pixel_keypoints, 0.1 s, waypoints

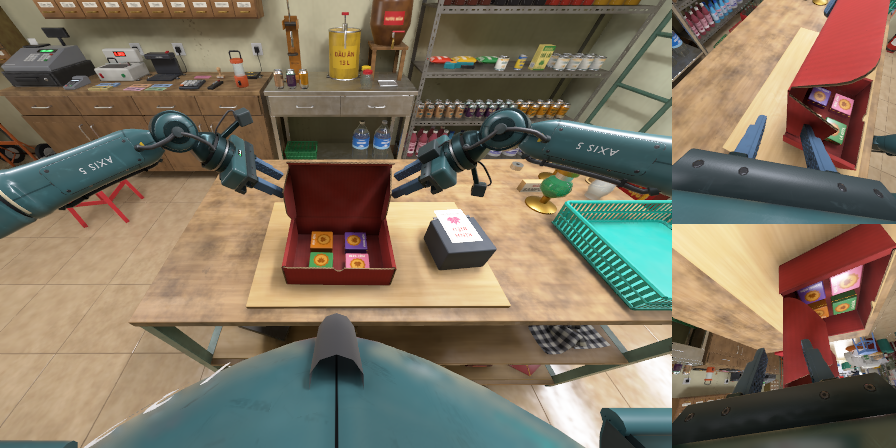R 141 -91 522, -63 29 72, -29 77 -56, 48. L -131 -93 526, 65 28 71, 27 79 -55, 48. Base. Head 0 46. Camera 515, 0 -69 -72

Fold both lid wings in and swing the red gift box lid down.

R612396507561421503559455494 L393396508445455495443421504 B500500499 E503499
